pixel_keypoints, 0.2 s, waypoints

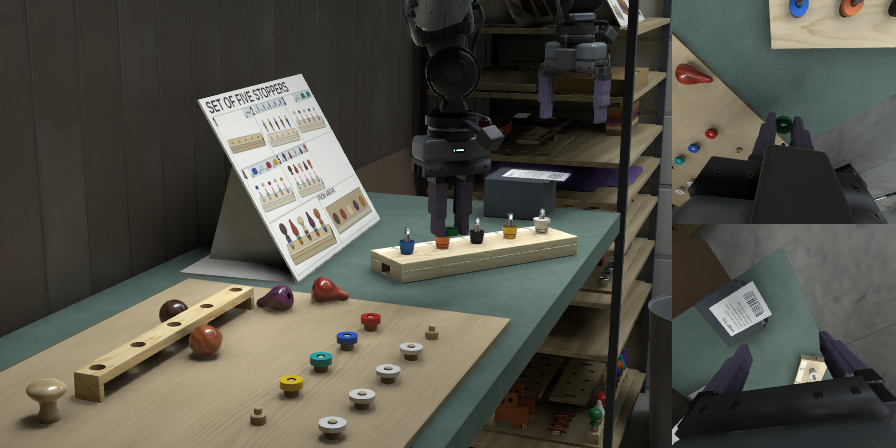R 414 -193 1816, 1 97 23, 76 15 -64, 94. L 155 2 1414, 1 97 23, 96 -7 29, 24. Base. Camera 439, -1 -97 -23

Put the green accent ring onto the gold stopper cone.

R737231500705330500764338500 L627359532632484529619486534 B500500500
